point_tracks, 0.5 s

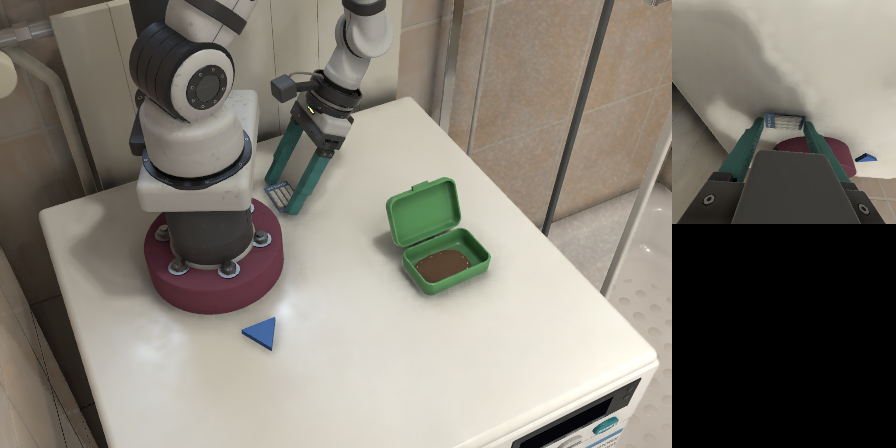R -72 -46 1020, -44 77 46, 46 63 -62, 59. Camera 710, -1 -70 -71
0: (320.2, 116.3, 0.965)
1: (271.1, 172.5, 1.045)
2: (294.8, 207.0, 0.996)

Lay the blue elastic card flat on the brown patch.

0: (320.1, 111.9, 0.960)
1: (271.6, 170.0, 1.038)
2: (293.6, 201.9, 0.993)
